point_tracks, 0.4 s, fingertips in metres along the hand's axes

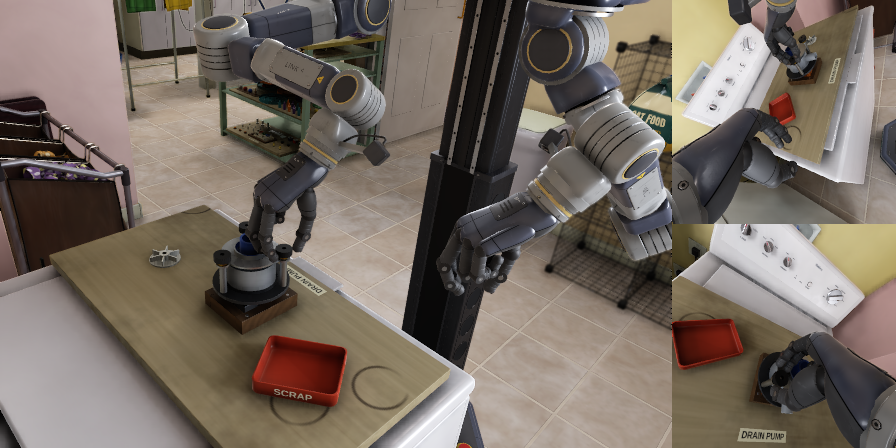R -76 34 786, -7 87 49, -86 20 -48, 28, tips 15 25 125, 24 68 126, 6 68 126, -10 40 66, -21 39 60. L 180 76 693, -7 86 50, 100 6 4, 27, tips 15 -26 124, 24 -68 125, 6 -68 125, -10 -40 66, -21 -39 59. Base. Camera 567, 7 -87 -49
0: (285.5, 171.7, 0.728)
1: (297.9, 242.7, 0.798)
2: (268.5, 249.7, 0.775)
3 thumb: (0.015, 0.025, 0.125)
4 index: (0.024, 0.068, 0.126)
5 middle: (0.006, 0.068, 0.126)
6 ring: (-0.010, 0.040, 0.066)
7 little: (-0.021, 0.039, 0.060)
10: (493.4, 199.8, 0.633)
11: (491.1, 282.4, 0.694)
12: (455.2, 280.3, 0.692)
13 thumb: (0.015, -0.026, 0.124)
14 index: (0.024, -0.068, 0.125)
15 middle: (0.006, -0.068, 0.125)
16 ring: (-0.010, -0.040, 0.066)
17 little: (-0.021, -0.039, 0.059)
base: (0.000, 0.000, 0.000)

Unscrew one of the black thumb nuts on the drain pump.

0: (284.5, 171.6, 0.729)
1: (296.9, 242.2, 0.799)
2: (267.3, 249.3, 0.776)
3 thumb: (0.015, 0.026, 0.125)
6 ring: (-0.010, 0.040, 0.065)
10: (492.1, 198.7, 0.634)
11: (490.1, 281.3, 0.695)
12: (454.0, 279.3, 0.693)
14 index: (0.024, -0.069, 0.125)
15 middle: (0.007, -0.069, 0.125)
17 little: (-0.021, -0.040, 0.059)
